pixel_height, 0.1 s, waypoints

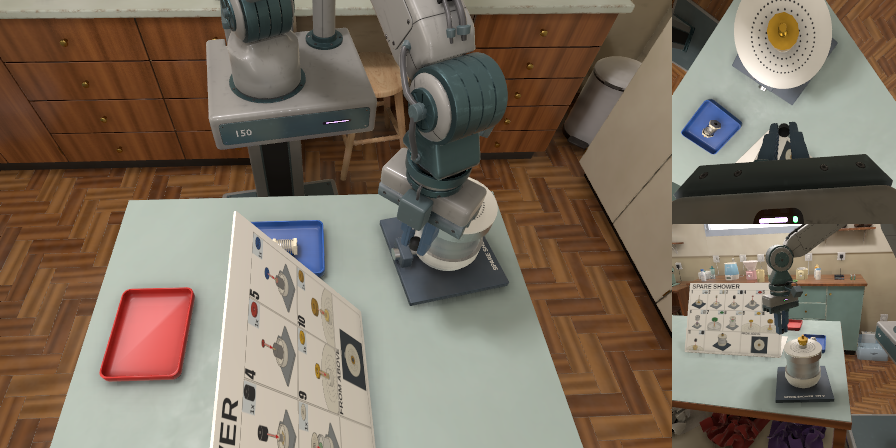R 113 470 332, 0 100 -1, 79 0 -61, 15. Base. Camera 627, 1 80 61, 100 -1 0

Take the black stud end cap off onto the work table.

R395279093500575499485 B500500500
